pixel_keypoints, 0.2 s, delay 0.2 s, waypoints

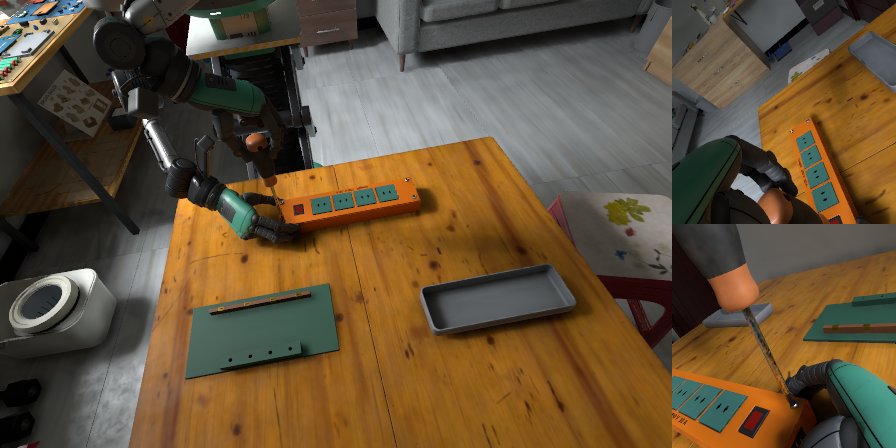R -103 -17 725, 83 6 55, 36 69 -62, 69, tips 15 6 124, 24 91 125, 6 89 125, -10 43 56, -22 42 51. L -124 -117 557, 13 59 80, -95 30 -7, 24, tips 15 -27 124, 23 -66 125, 6 -67 126, -10 -43 56, -21 -38 54. Base. Camera 1237, -10 -64 -77

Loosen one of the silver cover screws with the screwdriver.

R393479500446470494455504507t500529497i499483500m500484498r500499500l501499501 L393285496413388502431388487t502473491i499511496m499515494r501501500l501500500 B500500500
